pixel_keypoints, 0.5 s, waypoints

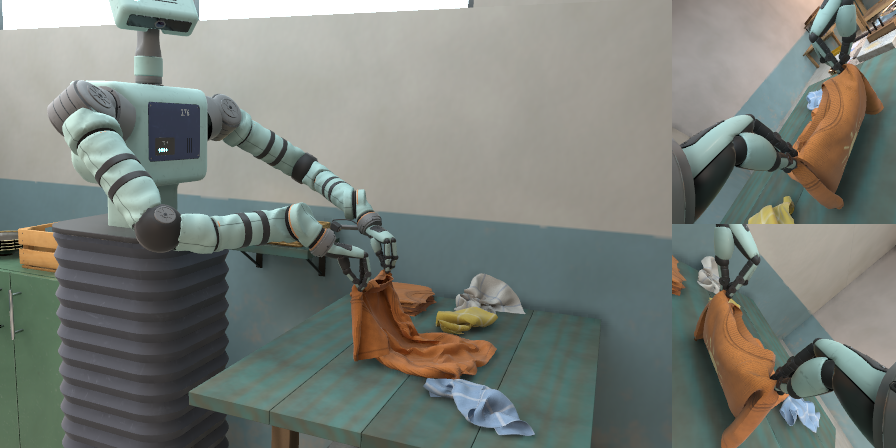R 54 135 1369, 27 95 18, 96 -28 2, 0, tips 11 38 104, 19 42 105, 3 37 104. L 126 109 1531, 15 99 -7, -60 15 78, 0, tips 12 -35 105, 19 -44 106, 4 -34 103. Base. Camera 1324, 3 -99 -16

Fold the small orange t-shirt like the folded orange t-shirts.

R487541522495619522504615522t507536476i495474484m502489492 L522519517525589519531589519t507458474i494530482m501509494 B500500500
